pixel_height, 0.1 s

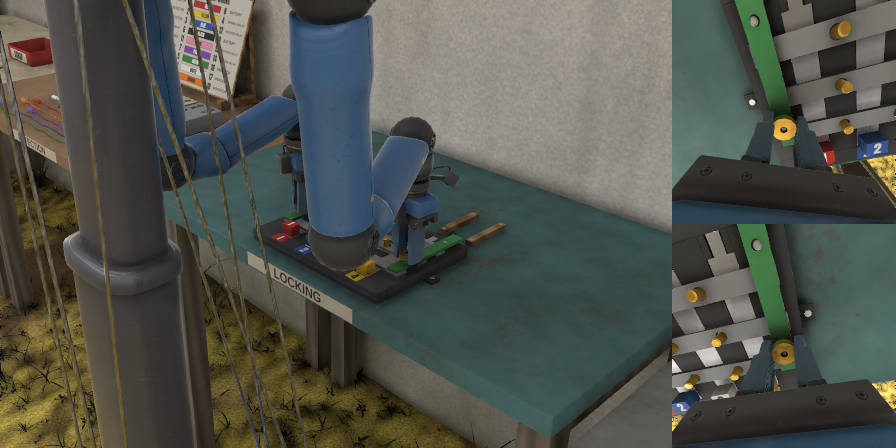R 132 715 1321, 0 100 0, 66 0 -76, 27. L -70 715 1534, 0 100 0, 31 0 -95, 27. Base. Camera 769, 0 44 90, 100 0 0

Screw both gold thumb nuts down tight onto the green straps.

R406252054500555500473 L301203054500554500473 B500500500
